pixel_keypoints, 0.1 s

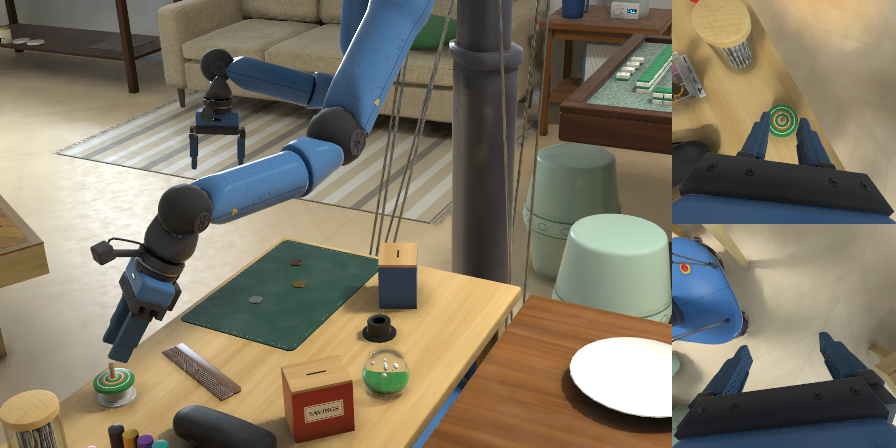R -270 -138 2012, -4 94 33, -100 -2 -7, 94. L -316 174 1273, -47 87 18, -38 -38 84, 38. Base. Camera 768, -5 -91 -42

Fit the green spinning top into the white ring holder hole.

R382332500 L323536490281620504293669477 B500500500
